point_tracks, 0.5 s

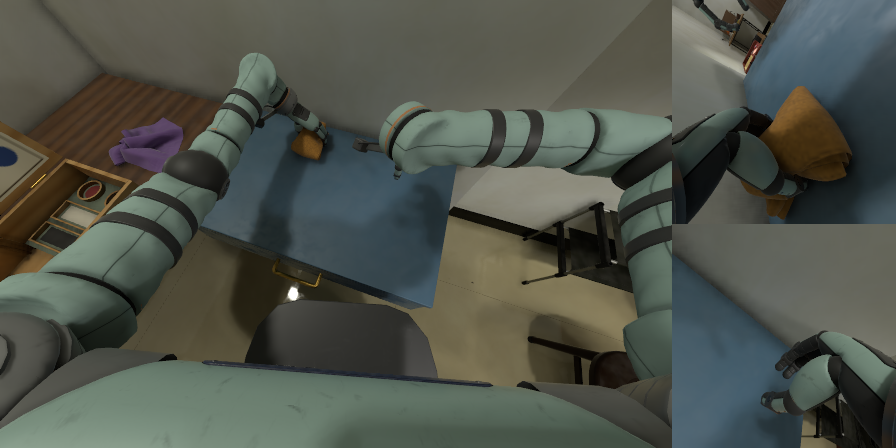R 146 -124 498, 1 41 91, 52 -78 35, 29, tips 13 19 105, 18 60 105, 3 60 105. L -68 -246 655, 7 25 97, -96 -25 13, 43, tips 10 -12 105, 17 -77 105, 3 -57 105. Base. Head 4 55. Camera 1288, -1 -41 -91
0: (418.4, 123.2, 0.388)
1: (395.9, 175.1, 0.489)
2: (405.1, 159.7, 0.506)
3: (0.013, 0.019, 0.105)
4: (0.018, 0.060, 0.105)
5: (0.003, 0.060, 0.105)
10: (303.2, 108.4, 0.539)
11: (301.5, 136.6, 0.659)
12: (321.9, 140.9, 0.651)
13: (0.010, -0.012, 0.105)
14: (0.017, -0.077, 0.105)
15: (0.003, -0.057, 0.105)
base: (0.000, 0.000, 0.000)
head: (0.066, 0.959)

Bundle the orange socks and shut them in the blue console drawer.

0: (417.9, 122.8, 0.389)
1: (395.7, 174.8, 0.490)
2: (404.9, 159.4, 0.507)
3: (0.013, 0.018, 0.105)
10: (303.4, 112.2, 0.549)
11: (304.2, 140.1, 0.668)
12: (318.5, 143.3, 0.662)
13: (0.013, -0.019, 0.105)
14: (0.018, -0.075, 0.105)
15: (0.004, -0.057, 0.105)
